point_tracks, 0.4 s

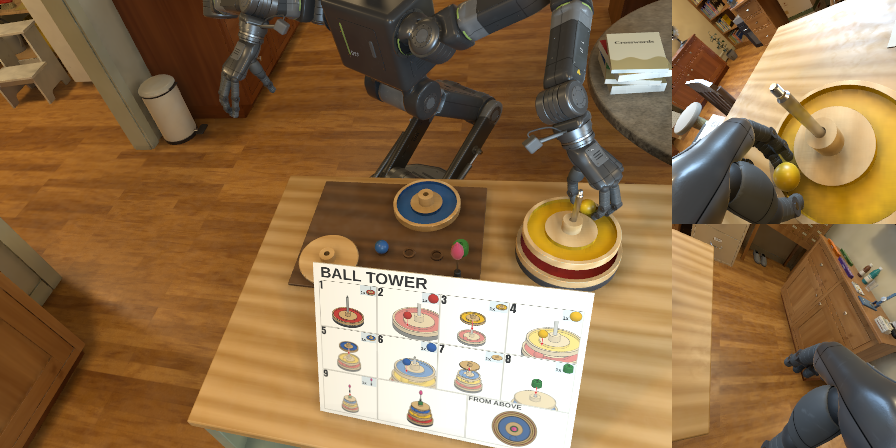R -203 -303 1184, 19 66 73, -74 59 -34, 96, tips 15 -12 123, 21 106 124, 4 106 125, -13 107 122, -28 104 102. L 512 -38 989, 19 66 73, -58 -53 62, 37, tips 15 -21 124, 24 -73 125, 6 -73 125, -10 -41 60, -22 -40 53. Base. Camera 885, -19 -66 -73
0: (235.4, 54.3, 1.097)
1: (270.5, 87.5, 1.204)
2: (232.8, 111.2, 1.165)
3: (0.015, -0.012, 0.123)
4: (0.021, 0.106, 0.124)
5: (0.004, 0.106, 0.125)
6: (-0.013, 0.107, 0.122)
7: (-0.028, 0.104, 0.102)
10: (597.6, 160.3, 0.902)
11: (573.1, 197.5, 1.007)
12: (598.4, 211.6, 0.972)
13: (0.015, -0.021, 0.124)
14: (0.024, -0.073, 0.125)
15: (0.006, -0.073, 0.125)
16: (-0.010, -0.041, 0.060)
17: (-0.022, -0.040, 0.053)
base: (0.000, 0.000, 0.000)

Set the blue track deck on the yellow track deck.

0: (235.4, 54.3, 1.097)
1: (270.5, 87.4, 1.204)
2: (232.8, 111.1, 1.165)
10: (585.0, 145.2, 0.897)
11: (560.1, 183.7, 1.004)
12: (586.1, 198.9, 0.965)
13: (0.015, -0.019, 0.124)
14: (0.024, -0.075, 0.125)
15: (0.006, -0.074, 0.125)
16: (-0.010, -0.040, 0.065)
17: (-0.022, -0.040, 0.058)
